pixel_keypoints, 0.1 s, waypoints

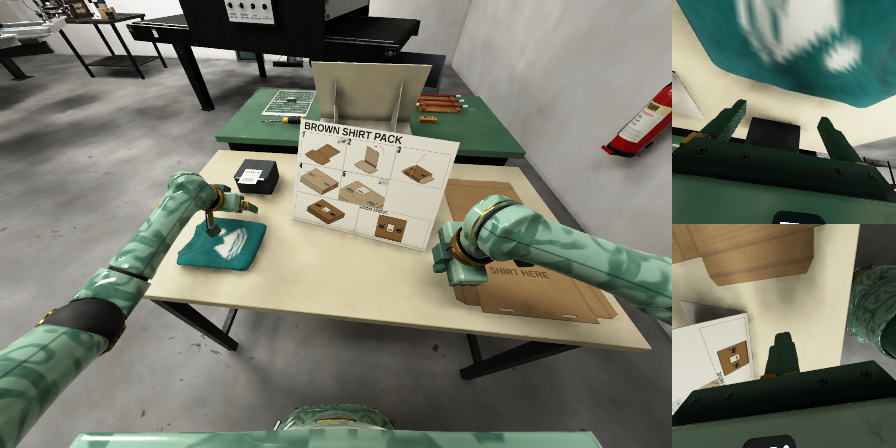R 231 97 499, 1 44 90, -1 90 -44, 0. L -308 -50 704, 7 11 99, -99 -9 9, 100. Base. Head 0 49. Camera 1345, 0 -66 -75

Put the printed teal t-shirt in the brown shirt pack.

R630536498601557499603570499 L383475537387483530422487531 E499500
